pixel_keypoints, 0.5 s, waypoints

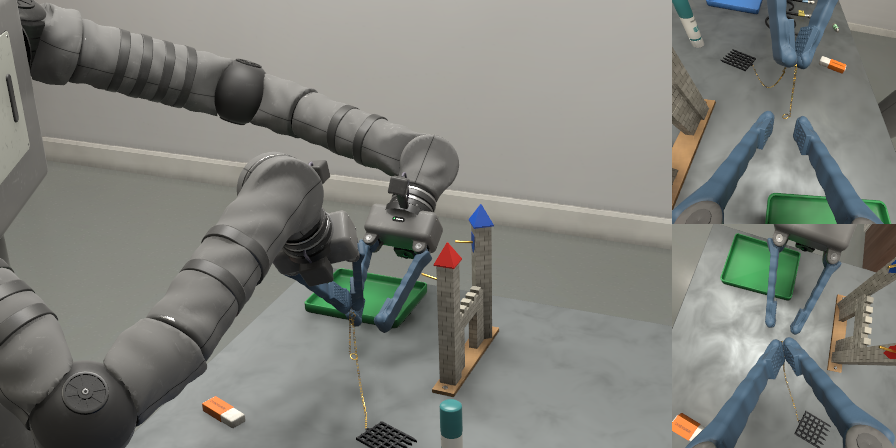R 17 95 1435, 32 52 79, 95 -23 -23, 0. L 45 124 1509, -35 85 -40, -88 -15 46, 27. Camera 806, -6 -91 -42

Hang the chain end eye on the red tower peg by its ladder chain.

R480540499505611499519606499 L561523499516633499547642499
